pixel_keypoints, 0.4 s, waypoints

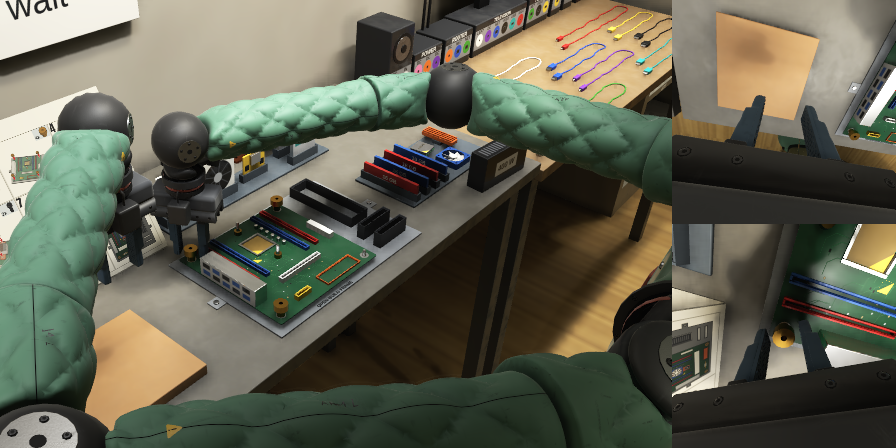R -248 40 1300, -3 82 57, 98 12 -12, 34. L -295 56 1037, -3 82 57, 65 -42 64, 42. Camera 823, 3 -82 -57

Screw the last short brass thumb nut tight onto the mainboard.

R359385492349477489380477495 L272449500
